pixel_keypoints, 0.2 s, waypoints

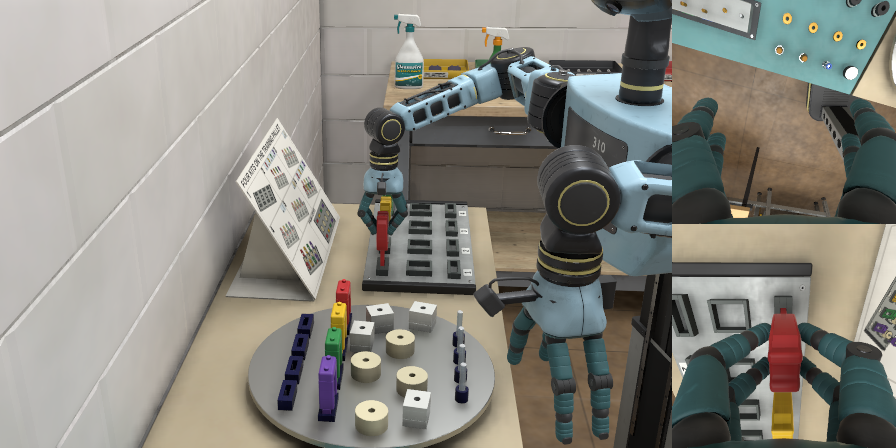R 101 4 1746, 1 93 37, -100 -3 9, 18, tips 19 -17 130, 19 18 130, -19 17 131, -19 -17 131. L 226 168 838, 2 91 42, -16 -41 90, 112, tips 19 66 131, 19 -66 131, -19 -66 131, -19 66 131. Base. Camera 843, -2 -91 -42

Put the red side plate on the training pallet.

R547427495551506498541505497t500510496i500482493m500481492r500520492 L729589499 B500500500
